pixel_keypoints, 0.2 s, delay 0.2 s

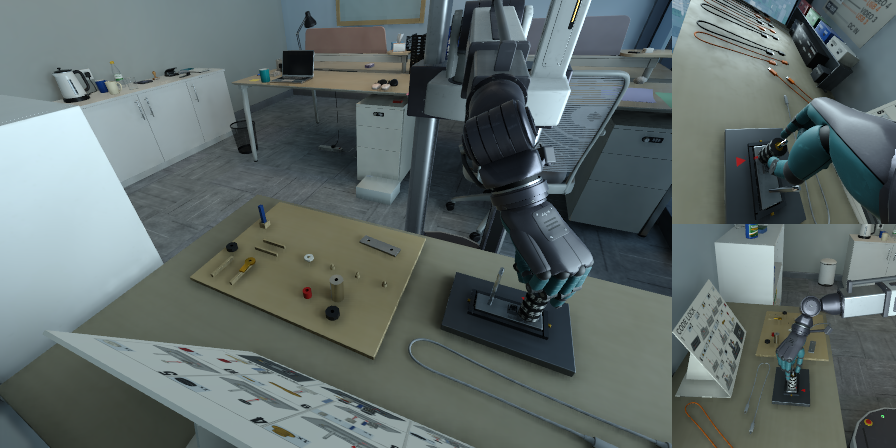R 297 92 441, 14 77 62, 42 53 -74, 16, tips 15 23 122, 15 73 123, 7 34 80, -8 31 75, -18 30 67. Base. Camera 443, -6 -81 -59

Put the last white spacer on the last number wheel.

R733489486692573492718601484t500499500i499500500m500502505r500500503l500501502 B500500500
